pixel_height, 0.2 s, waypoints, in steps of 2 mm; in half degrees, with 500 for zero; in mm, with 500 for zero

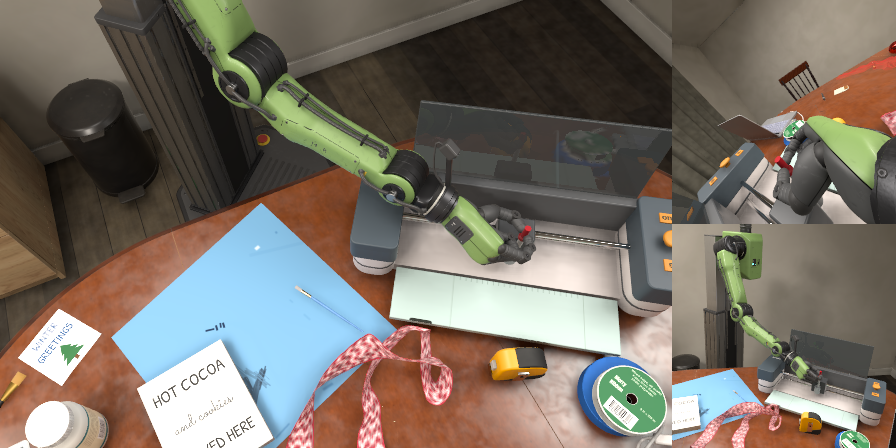R 279 740 388, 91 39 15, 16 1 -99, 0, tips 18 34 106, 19 55 108, 7 44 68, -10 42 59. Camera 1634, -3 87 49, 100 3 0

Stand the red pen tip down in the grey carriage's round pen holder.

R526239441499500504499t500503499i500496498m500500500r500500500
